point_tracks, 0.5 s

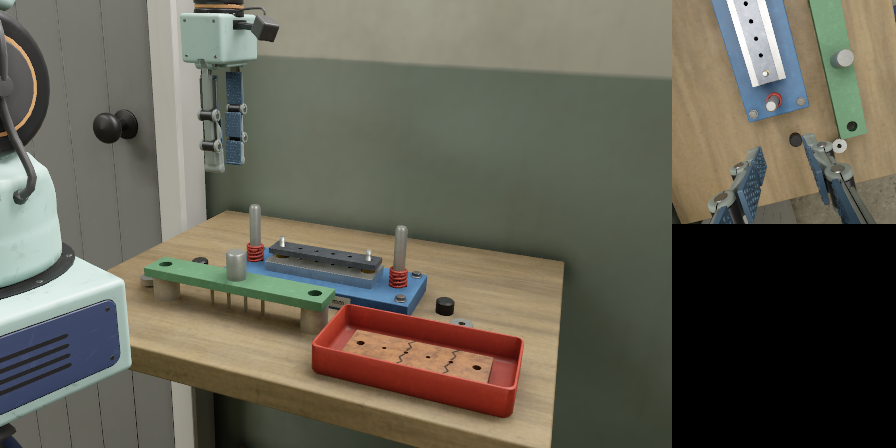R -154 -99 838, -2 95 31, -36 29 -89, 42. Base. Camera 355, 3 -95 -31
0: (220.3, 62.4, 0.801)
1: (235.3, 147.8, 0.866)
2: (211.9, 155.9, 0.811)
base: (0.000, 0.000, 0.000)

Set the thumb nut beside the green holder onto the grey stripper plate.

0: (157.7, 117.7, 0.785)
1: (177.2, 200.4, 0.850)
2: (149.4, 212.2, 0.796)
